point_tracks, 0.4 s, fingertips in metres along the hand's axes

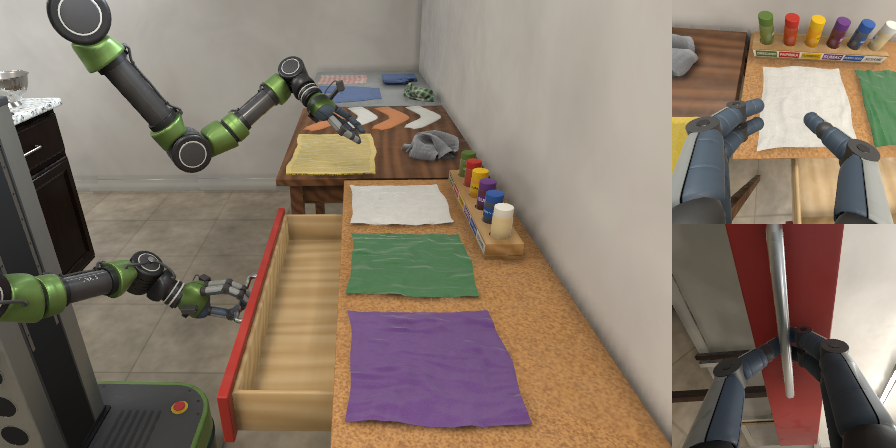R -200 169 1095, 100 0 -5, -3 -90 -44, 0, tips 0 -4 142, 12 2 145, -12 3 144. L 54 -236 1308, 78 59 21, -10 45 -89, 44, tips 0 31 146, 12 -30 147, -12 -30 147. Base. Camera 1369, -2 -89 -45
0: (192.2, 298.8, 1.102)
1: (245.6, 302.6, 1.100)
2: (244.7, 295.2, 1.091)
3 thumb: (0.000, -0.004, 0.142)
4 index: (0.012, 0.002, 0.145)
5 middle: (-0.012, 0.003, 0.144)
10: (319.9, 105.2, 1.283)
11: (354.5, 137.7, 1.280)
12: (356.1, 130.8, 1.336)
13 thumb: (0.000, 0.031, 0.146)
14 index: (0.012, -0.030, 0.147)
15 middle: (-0.012, -0.030, 0.147)
base: (0.000, 0.000, 0.000)

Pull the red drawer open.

0: (183.0, 298.5, 1.103)
1: (236.4, 302.2, 1.101)
2: (235.4, 294.8, 1.092)
3 thumb: (0.000, 0.018, 0.129)
4 index: (0.012, -0.016, 0.135)
5 middle: (-0.012, -0.013, 0.135)
10: (319.6, 105.0, 1.283)
11: (354.2, 137.5, 1.280)
12: (355.9, 130.6, 1.336)
